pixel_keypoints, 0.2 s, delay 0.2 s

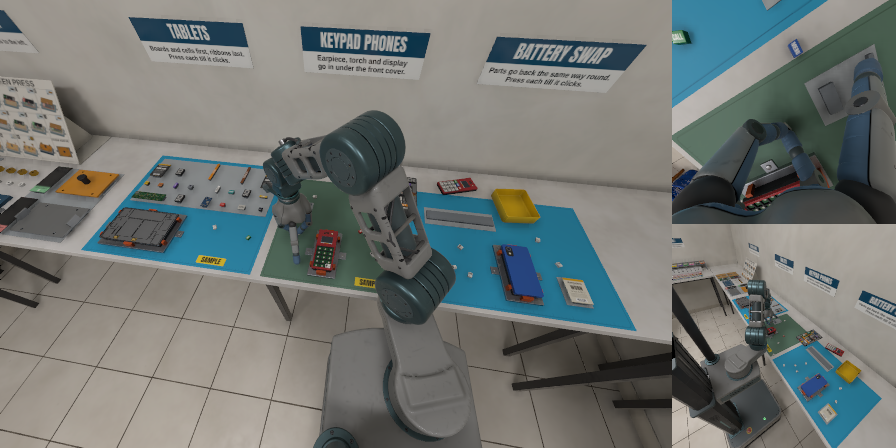R -128 20 815, 0 59 81, 99 -9 7, 0, tips 0 -6 158, 114 0 147, 0 8 158, -114 0 147. Base. Camera 693, 0 -59 -81

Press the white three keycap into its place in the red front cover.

R455471497t500521487i492500505m500470479r508500505 B500500500
